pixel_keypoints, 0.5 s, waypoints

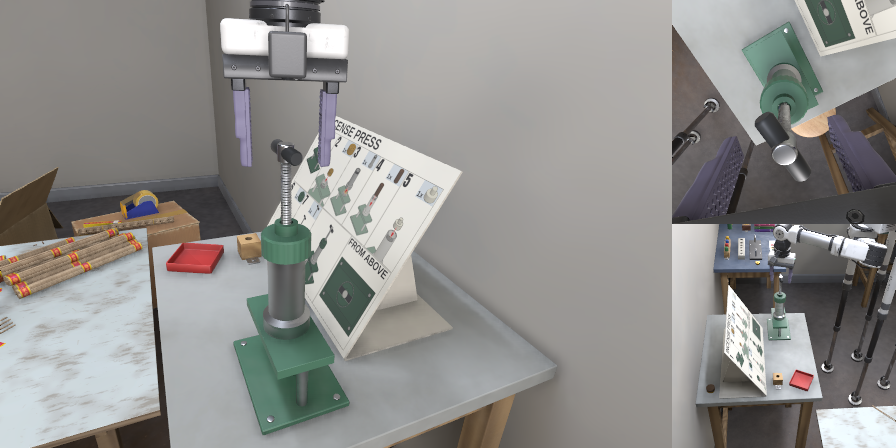R -52 -73 416, -5 91 42, 99 -2 16, 68. Base. Camera 1192, 5 -91 -42

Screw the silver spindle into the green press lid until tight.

R449200500428409422467379570 B500500500
